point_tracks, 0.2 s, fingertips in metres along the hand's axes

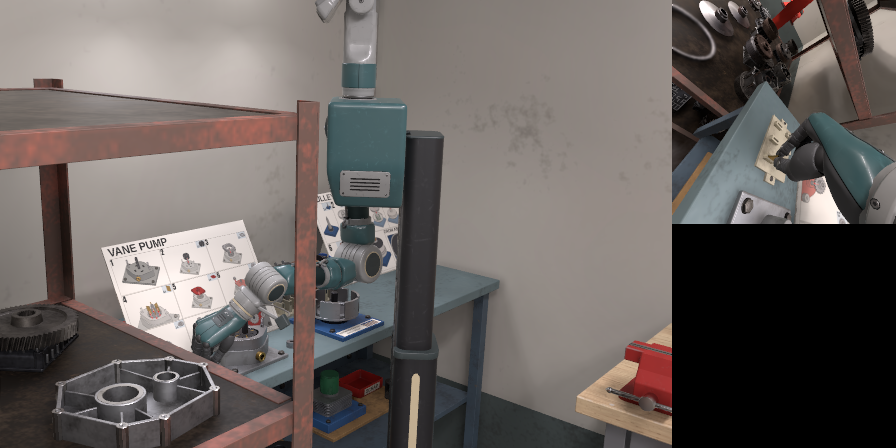R -278 307 1582, -32 85 41, -72 6 -70, 0, tips 15 38 125, 17 50 125, 7 44 68, -10 40 60, -21 39 54. Base. Camera 706, 3 -97 -23
0: (219.9, 321.6, 1.533)
1: (209.3, 365.2, 1.589)
2: (201.5, 367.1, 1.575)
3 thumb: (0.015, 0.038, 0.125)
4 index: (0.017, 0.050, 0.125)
5 middle: (0.007, 0.044, 0.068)
6 ring: (-0.010, 0.040, 0.060)
7 little: (-0.021, 0.039, 0.054)
base: (0.000, 0.000, 0.000)

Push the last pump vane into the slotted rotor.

0: (222.8, 308.0, 1.535)
1: (212.4, 352.8, 1.589)
2: (204.9, 354.7, 1.575)
3 thumb: (0.017, 0.050, 0.121)
4 index: (0.018, 0.043, 0.122)
5 middle: (0.007, 0.044, 0.065)
6 ring: (-0.010, 0.041, 0.058)
7 little: (-0.021, 0.040, 0.052)
